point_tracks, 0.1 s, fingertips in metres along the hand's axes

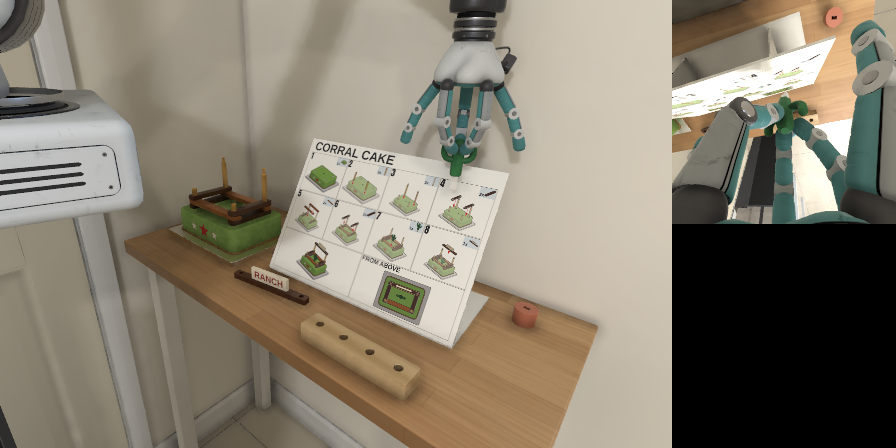R 197 -128 637, -1 92 40, -31 38 -87, 14, tips 0 -14 146, 90 -29 145, 10 13 146, -9 12 146, -89 -29 146. Base. Camera 1257, 3 -92 -39
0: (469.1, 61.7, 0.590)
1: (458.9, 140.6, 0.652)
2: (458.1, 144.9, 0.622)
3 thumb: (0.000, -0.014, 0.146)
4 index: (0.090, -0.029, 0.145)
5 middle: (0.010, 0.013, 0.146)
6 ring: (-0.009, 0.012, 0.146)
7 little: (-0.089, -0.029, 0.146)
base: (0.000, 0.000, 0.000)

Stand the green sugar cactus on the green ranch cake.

0: (434.1, 60.4, 0.614)
1: (425.0, 137.4, 0.671)
2: (426.9, 139.8, 0.652)
3 thumb: (0.000, -0.007, 0.142)
4 index: (0.091, -0.030, 0.144)
5 middle: (0.007, 0.009, 0.144)
6 ring: (-0.005, 0.007, 0.143)
